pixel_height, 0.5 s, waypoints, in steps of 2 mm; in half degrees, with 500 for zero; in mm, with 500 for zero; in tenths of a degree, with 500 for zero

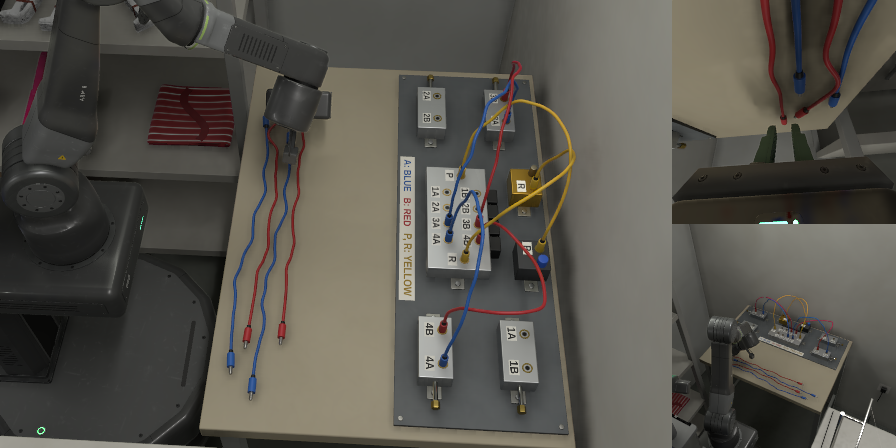R -59 1103 1048, 4 71 70, -100 0 6, 21. Base. Camera 1948, 0 82 57, 100 0 0

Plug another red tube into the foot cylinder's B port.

R305100408500501500500 B500501500
